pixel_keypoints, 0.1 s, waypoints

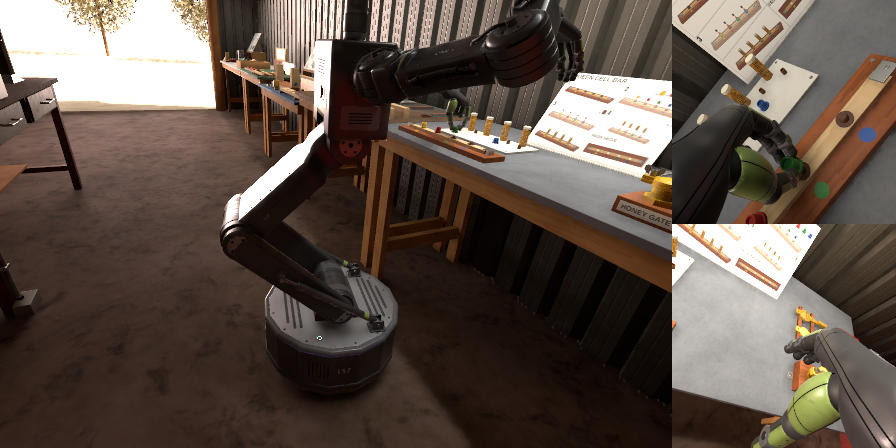R 481 -349 822, -5 89 46, 98 -4 20, 96, tips 15 -12 123, 21 106 124, 4 106 125, -13 107 122, -28 104 102. L 429 -350 1263, -1 88 47, -100 2 -6, 11, tips 15 -34 124, 24 -59 125, 6 -60 125, -10 -41 60, -22 -40 54. Base. Camera 1132, 5 -89 -45

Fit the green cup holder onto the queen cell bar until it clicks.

R721188500682275500724278500 L622309508614361507619361507t501483495i498507497m499510495r500499497l500498497 B500500500
